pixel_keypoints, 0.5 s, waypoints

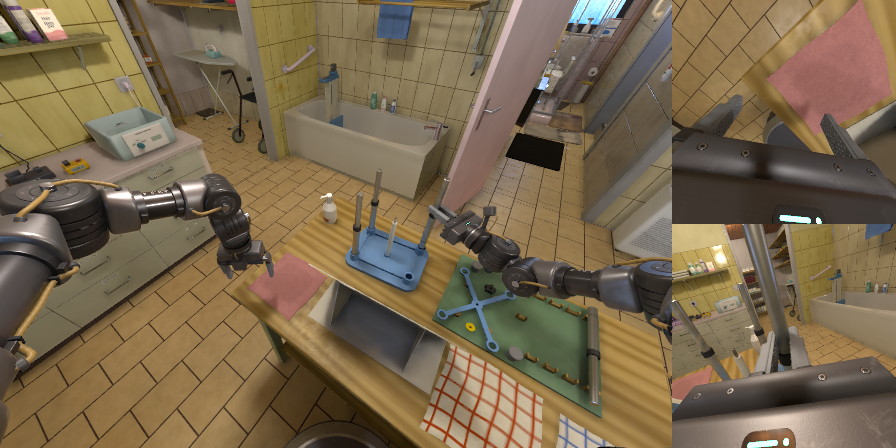R 302 -48 761, -55 -60 58, 84 -39 39, 16. L -252 145 736, 0 71 70, 100 -3 3, 110. Base. Camera 730, 0 -71 -71

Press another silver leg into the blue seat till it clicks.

R626525540591490541596487532 B501500500
